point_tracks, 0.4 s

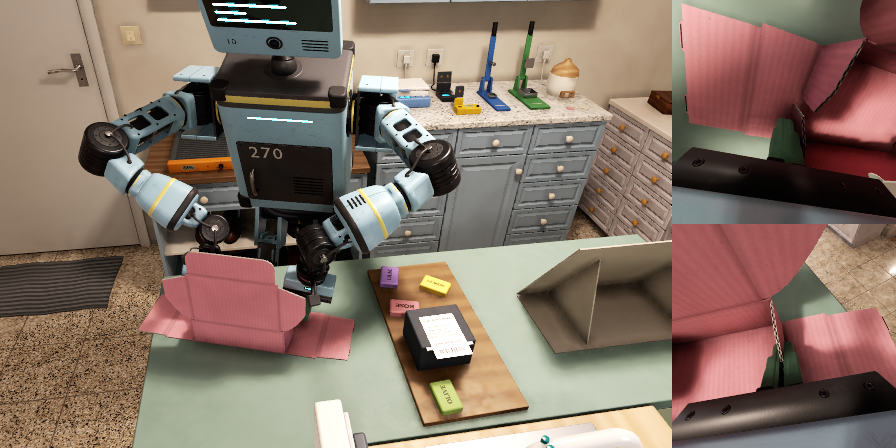R -311 219 1159, -11 99 -11, -99 -10 10, 3. L -74 211 1169, -16 79 59, -98 -20 1, 0. Base. Camera 870, 2 -82 -57
0: (208.1, 265.6, 1.172)
1: (205.7, 317.7, 1.158)
2: (196.4, 316.6, 1.160)
10: (309.9, 275.8, 1.098)
11: (299.2, 312.3, 1.169)
12: (307.5, 314.1, 1.168)
base: (0.000, 0.000, 0.000)

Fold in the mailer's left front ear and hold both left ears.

0: (208.0, 268.1, 1.176)
1: (206.6, 320.0, 1.163)
2: (196.8, 318.9, 1.166)
10: (286.2, 271.9, 1.109)
11: (276.9, 308.5, 1.179)
12: (285.2, 310.2, 1.179)
